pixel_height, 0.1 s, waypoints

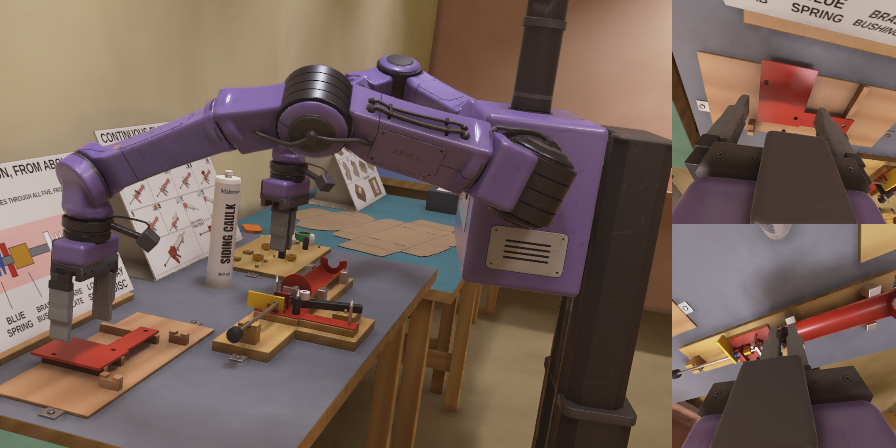R -58 380 1549, 0 100 1, 45 -1 89, 13. L -311 429 1158, 0 100 0, 28 0 96, 94. Base. Camera 492, 2 21 98, 99 -12 0

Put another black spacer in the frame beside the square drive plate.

R279247112499500501497 L081320063500501499500 B500500501
